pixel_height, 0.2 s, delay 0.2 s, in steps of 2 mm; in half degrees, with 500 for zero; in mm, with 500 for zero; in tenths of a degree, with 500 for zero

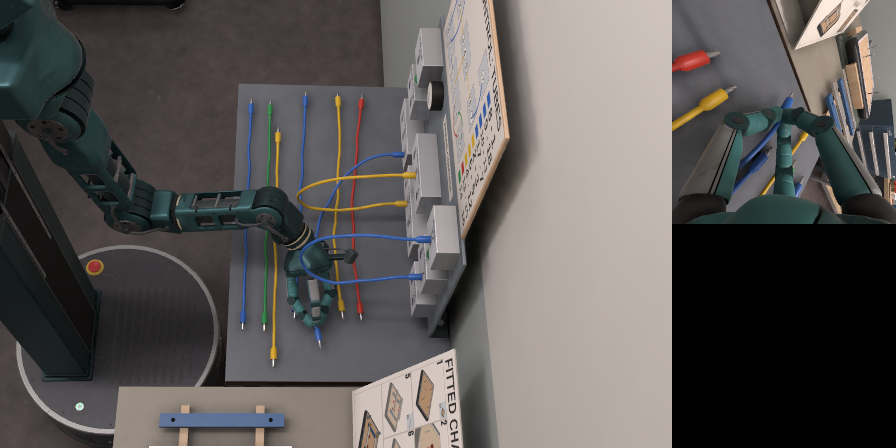R 54 1567 584, 16 55 -82, -79 -42 -44, 0, tips 0 -10 152, 3 1 152, -8 4 153. Base. Camera 2428, 5 89 45, 100 -6 0

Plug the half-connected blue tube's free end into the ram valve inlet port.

R274293467476502500543t500531478i466480464m537478463 B500500500
